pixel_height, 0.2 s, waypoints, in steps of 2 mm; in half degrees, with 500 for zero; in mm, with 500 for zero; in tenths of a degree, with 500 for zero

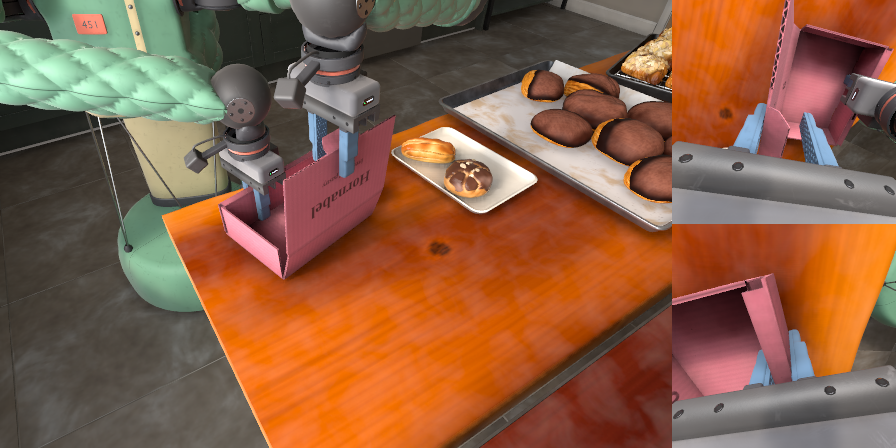R -137 505 577, 0 100 -1, -72 1 70, 14. L -7 345 496, -1 100 1, -71 -1 70, 40. Base. Camera 1270, -1 68 73, 100 1 0

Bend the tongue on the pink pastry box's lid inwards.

R259209381500500500493 L327154463498500499499 B500500500
